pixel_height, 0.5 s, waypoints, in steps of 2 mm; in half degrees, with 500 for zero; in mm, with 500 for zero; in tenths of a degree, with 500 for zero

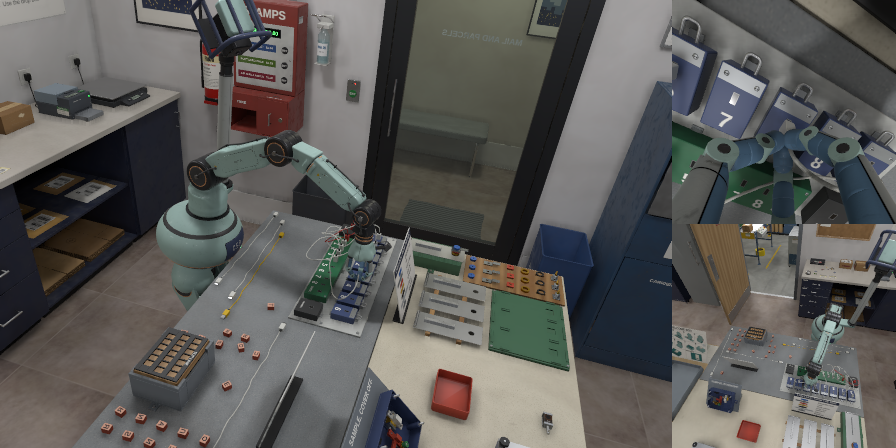R 162 1062 1377, 0 100 -1, -31 -1 -95, 0, tips 0 -8 145, 8 4 145, -7 3 145. Base. Camera 2023, 4 53 85, 100 -8 0

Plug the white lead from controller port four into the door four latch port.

R357280470500500500499t500505498i494497497m507497496 B500500500
